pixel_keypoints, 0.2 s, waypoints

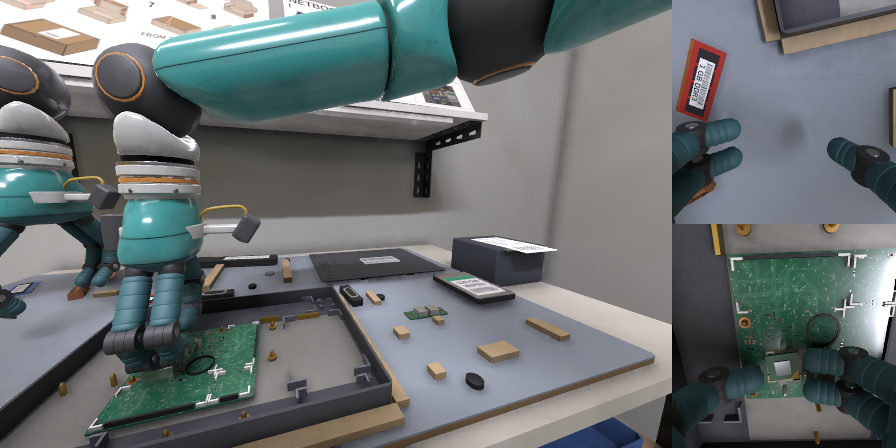R -159 121 228, 0 99 14, 29 14 -95, 25, tips 0 -22 130, 12 20 131, -12 20 131. L -339 84 274, 1 99 14, 1 14 -99, 60, tips 0 40 138, 12 -38 139, -12 -38 139. Base. Head 0 8. Camera 975, 0 -99 -14

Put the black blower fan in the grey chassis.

R331487494351643503333688483t500500500i500500500m500501500 L205454500180624509256583493t500500501i500500500m500500500 B500500500
